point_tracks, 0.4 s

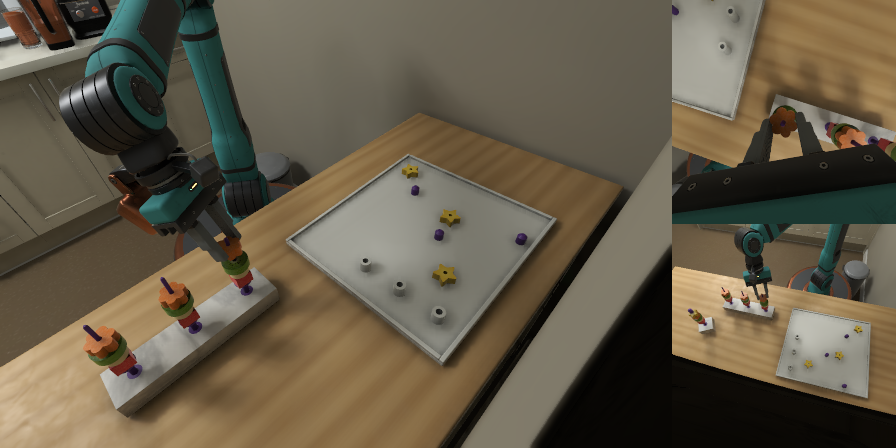R -169 30 536, 38 72 57, -27 68 -68, 32. Camera 540, -6 -72 -70
0: (173.5, 180.3, 0.467)
1: (232.6, 230.8, 0.553)
2: (215.8, 255.4, 0.518)

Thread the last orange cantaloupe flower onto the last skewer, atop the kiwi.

0: (178.9, 191.0, 0.480)
1: (235.4, 239.3, 0.565)
2: (219.9, 262.9, 0.531)
